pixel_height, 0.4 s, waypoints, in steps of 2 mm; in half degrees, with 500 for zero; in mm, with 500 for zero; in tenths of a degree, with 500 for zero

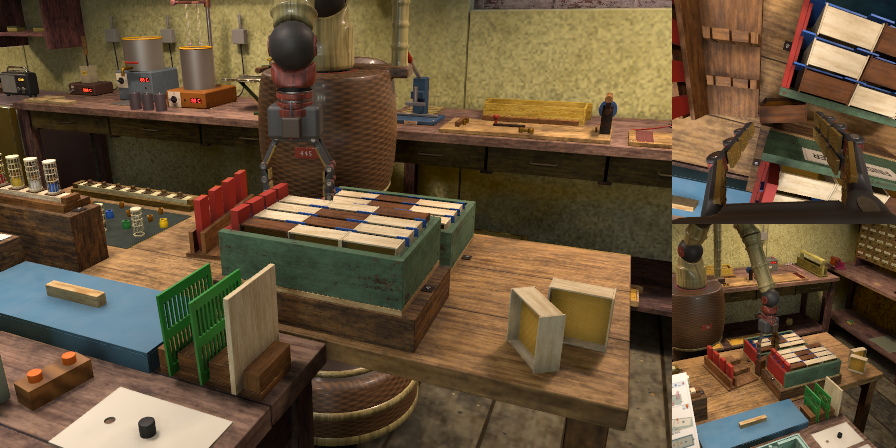R -75 351 1068, 0 100 0, 99 0 -11, 94. Base. Camera 1211, -1 35 94, 100 2 0

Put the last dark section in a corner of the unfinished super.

R297217414501500500500
